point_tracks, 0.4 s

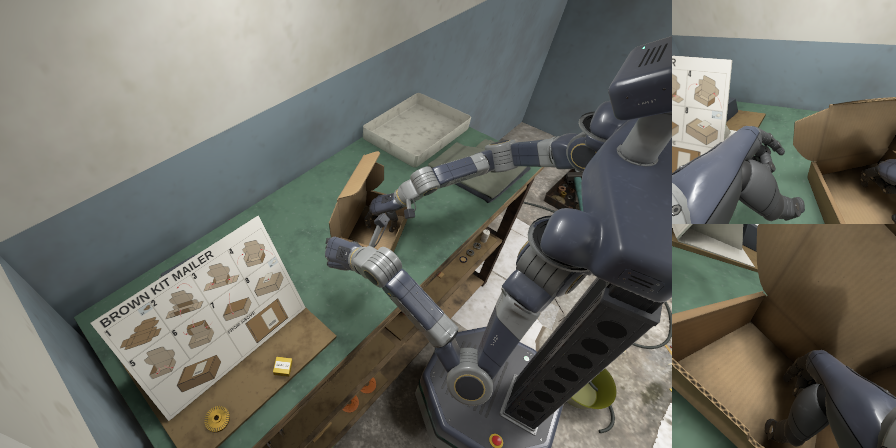R 143 10 1332, 1 68 74, -97 -17 16, 39, tips 15 9 124, 15 82 125, 6 43 74, -10 41 66, -21 39 60. L 27 64 1104, 16 7 99, 95 26 -17, 44, tips 15 -6 125, 15 -87 126, 6 -44 75, -10 -40 66, -22 -39 60. Base. Camera 1840, -1 -67 -74
0: (381.7, 199.7, 1.244)
1: (387.7, 227.6, 1.327)
2: (369.9, 224.6, 1.337)
3: (0.015, 0.009, 0.124)
4: (0.015, 0.082, 0.125)
5: (0.006, 0.043, 0.074)
6: (-0.010, 0.041, 0.066)
7: (-0.021, 0.039, 0.060)
10: (338.4, 246.1, 0.986)
11: (356.4, 249.9, 1.099)
12: (333.8, 243.6, 1.110)
13: (0.015, -0.006, 0.125)
14: (0.015, -0.087, 0.126)
15: (0.006, -0.044, 0.075)
16: (-0.010, -0.040, 0.066)
17: (-0.022, -0.039, 0.060)
base: (0.000, 0.000, 0.000)

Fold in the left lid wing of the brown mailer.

0: (381.8, 202.6, 1.252)
1: (387.9, 230.0, 1.336)
2: (370.4, 227.2, 1.346)
3: (0.015, 0.011, 0.124)
4: (0.016, 0.084, 0.126)
10: (331.6, 252.7, 0.987)
11: (343.0, 247.1, 1.107)
12: (319.3, 245.9, 1.106)
16: (-0.010, -0.040, 0.065)
17: (-0.021, -0.039, 0.059)
